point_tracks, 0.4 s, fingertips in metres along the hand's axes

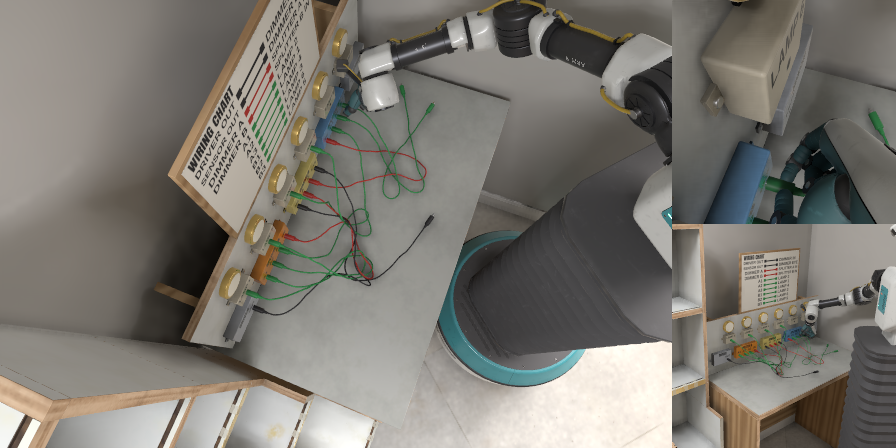R 30 -303 1277, -50 35 79, 39 -72 57, 0, tips 16 36 106, 18 57 108, 6 45 62, -10 43 56, -22 42 51. Base. Camera 1985, -6 -28 -96
0: (371.9, 81.2, 1.182)
1: (345.1, 110.1, 1.271)
2: (348.0, 105.6, 1.283)
3 thumb: (0.016, 0.036, 0.106)
4 index: (0.018, 0.057, 0.108)
5 middle: (0.006, 0.045, 0.062)
6 ring: (-0.010, 0.043, 0.056)
7 little: (-0.022, 0.042, 0.051)
base: (0.000, 0.000, 0.000)

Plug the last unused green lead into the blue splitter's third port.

0: (370.3, 80.6, 1.182)
1: (343.4, 109.4, 1.271)
2: (346.3, 104.9, 1.283)
3 thumb: (0.021, 0.055, 0.094)
4 index: (0.023, 0.038, 0.094)
6 ring: (-0.010, 0.043, 0.055)
7 little: (-0.021, 0.042, 0.051)
